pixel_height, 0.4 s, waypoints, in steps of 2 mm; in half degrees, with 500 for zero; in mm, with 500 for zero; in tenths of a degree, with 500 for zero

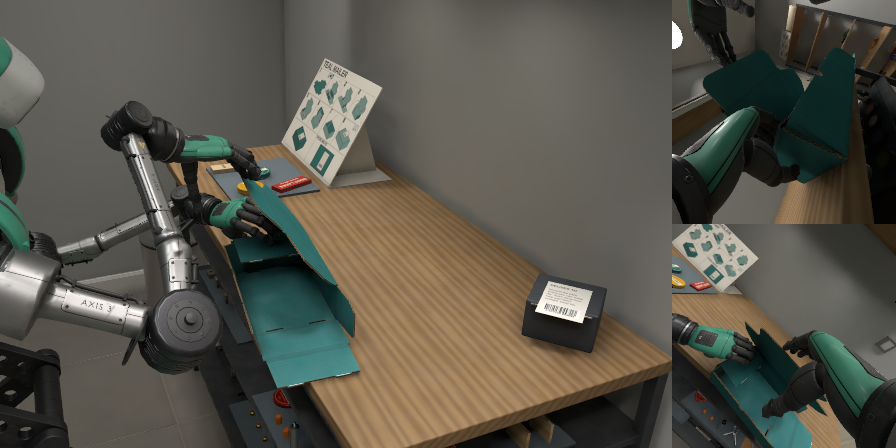R -193 438 1093, 27 94 22, 71 -35 61, 94, tips 15 -8 124, 21 100 126, 4 102 125, -13 102 121, -28 102 104. L -133 607 1216, 83 52 -19, -27 68 68, 51, tips 15 -14 124, 21 -78 126, 4 -80 125, -13 -81 121, -27 -83 109. Base. Camera 1452, 0 42 91, 100 -1 0

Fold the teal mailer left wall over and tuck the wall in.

R205206495498501504501t500500500i500501499m500500500l500500500 L266243423500500500499t500500500i500500500m500500500r500500500l500500500 B500500500
